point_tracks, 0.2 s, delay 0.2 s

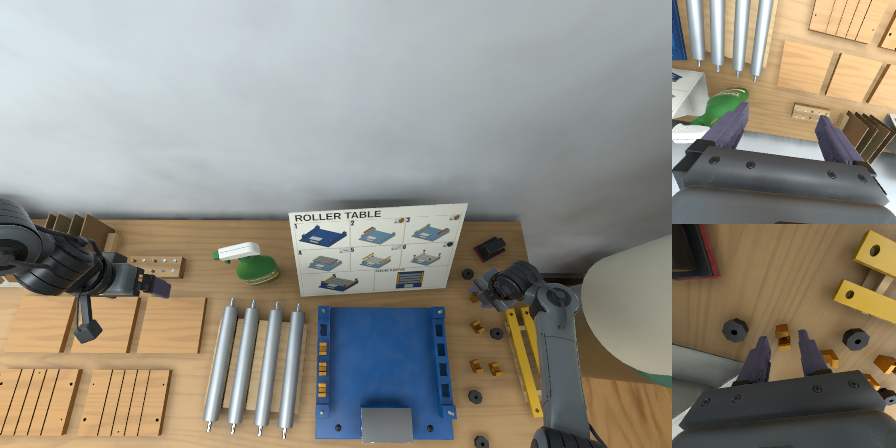R 402 200 914, 0 37 93, 56 77 -30, 40. L -390 131 649, 0 37 93, -100 0 0, 94. Base. Head 0 69. Camera 964, 0 -36 -93
0: (499.5, 286.9, 0.802)
1: (472.0, 286.0, 0.923)
2: (487.0, 304.2, 0.904)
10: (96.6, 276.4, 0.537)
11: (108.5, 289.6, 0.648)
12: (166.4, 289.5, 0.649)
base: (0.000, 0.000, 0.000)
head: (0.001, 1.198)

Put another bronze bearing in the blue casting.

0: (497.0, 288.4, 0.813)
1: (473.9, 291.6, 0.929)
2: (480.9, 300.0, 0.921)
